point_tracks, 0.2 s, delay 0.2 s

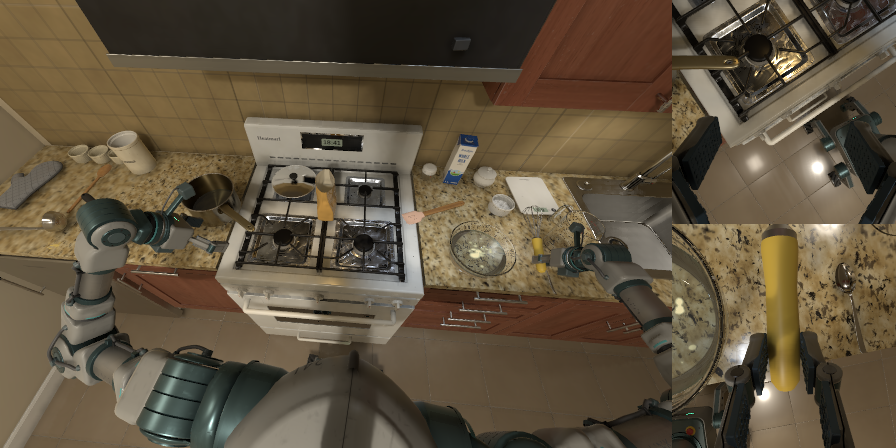R 661 118 829, 11 18 98, 97 21 -14, 27. L -301 26 637, 37 12 92, 76 53 -38, 96. Base. Camera 889, 0 -57 -82
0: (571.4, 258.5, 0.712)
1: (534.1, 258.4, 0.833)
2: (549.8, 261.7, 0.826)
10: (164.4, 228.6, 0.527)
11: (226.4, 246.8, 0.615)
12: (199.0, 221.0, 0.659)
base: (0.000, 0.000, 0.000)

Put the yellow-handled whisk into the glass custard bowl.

0: (562.0, 256.0, 0.660)
1: (527.9, 263.1, 0.775)
2: (535.1, 264.7, 0.772)
10: (164.4, 228.7, 0.527)
11: (226.4, 246.9, 0.615)
12: (198.9, 221.1, 0.659)
